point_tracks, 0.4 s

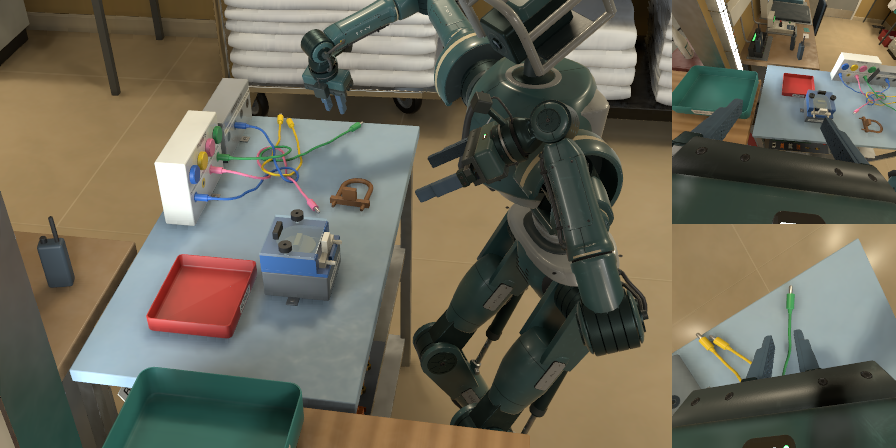R -1 -291 2224, 20 56 80, 88 25 -40, 28. L 149 -75 1410, -82 35 45, 24 -49 84, 110. Base. Camera 1189, -4 -80 -60
0: (324.5, 72.0, 2.128)
1: (326.1, 103.6, 2.234)
2: (343.3, 107.5, 2.215)
10: (499.2, 145.3, 1.357)
11: (436.3, 157.3, 1.465)
12: (423.4, 194.2, 1.356)
base: (0.000, 0.000, 0.000)

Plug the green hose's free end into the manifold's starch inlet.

0: (333.7, 75.5, 2.164)
1: (339.1, 106.5, 2.269)
2: (354.0, 111.9, 2.243)
10: (499.0, 145.3, 1.357)
11: (436.2, 157.3, 1.465)
12: (423.2, 194.2, 1.356)
